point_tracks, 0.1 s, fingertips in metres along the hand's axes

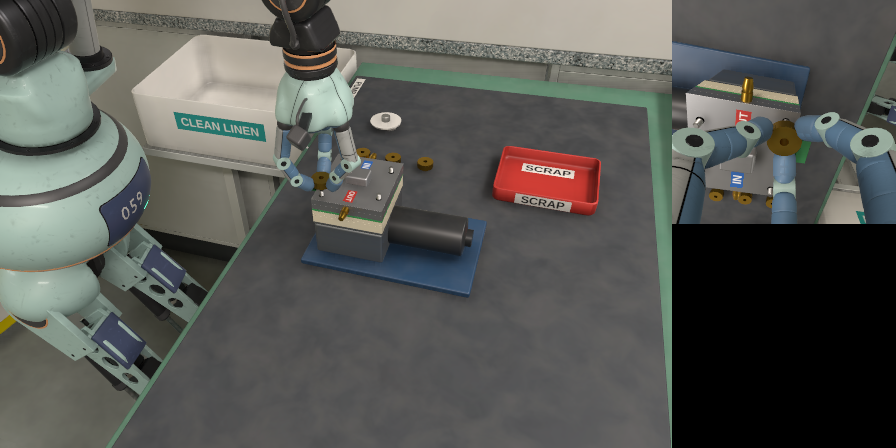R -19 -61 769, 6 76 65, -78 -37 50, 19, tips 0 -18 146, 16 8 146, -15 9 145. Base. Camera 603, -6 -75 -66
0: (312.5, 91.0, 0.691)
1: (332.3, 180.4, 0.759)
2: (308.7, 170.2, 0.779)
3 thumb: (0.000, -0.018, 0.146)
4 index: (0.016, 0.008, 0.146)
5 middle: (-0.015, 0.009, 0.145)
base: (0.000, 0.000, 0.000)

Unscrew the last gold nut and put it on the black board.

0: (328.0, 71.5, 0.691)
1: (340.6, 161.4, 0.762)
2: (329.0, 153.6, 0.777)
3 thumb: (0.000, -0.006, 0.141)
4 index: (0.002, 0.000, 0.138)
5 middle: (-0.003, 0.002, 0.139)
